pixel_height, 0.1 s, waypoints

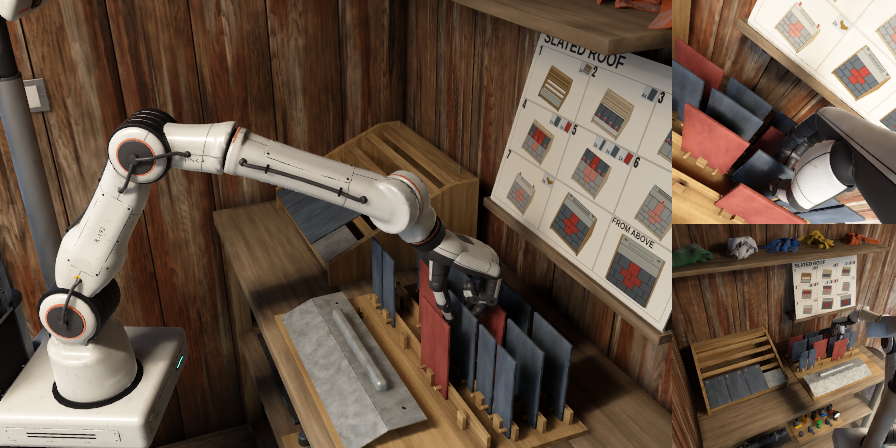R 197 762 1110, 0 100 0, 95 0 32, 19, tips 21 47 177, 34 87 178, 9 87 177, -14 58 94, -30 55 84. Base. Camera 928, -2 46 89, 100 4 0

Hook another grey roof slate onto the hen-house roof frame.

R460309166500500500501t500500500i500500500m500500500r500500500l500500500 B499500500
